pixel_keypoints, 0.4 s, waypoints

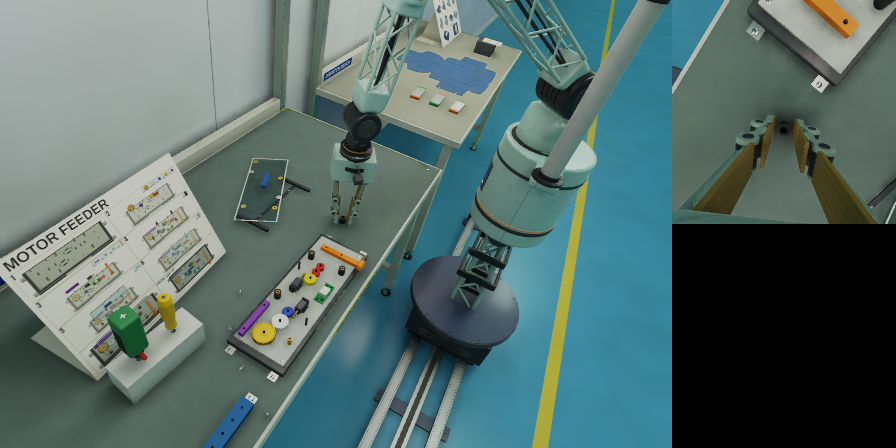R 23 -27 1321, -13 72 68, -99 -9 -10, 31. Base. Camera 1705, 13 -72 -68

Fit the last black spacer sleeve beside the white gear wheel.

R512442500512487499500485501 B500500500
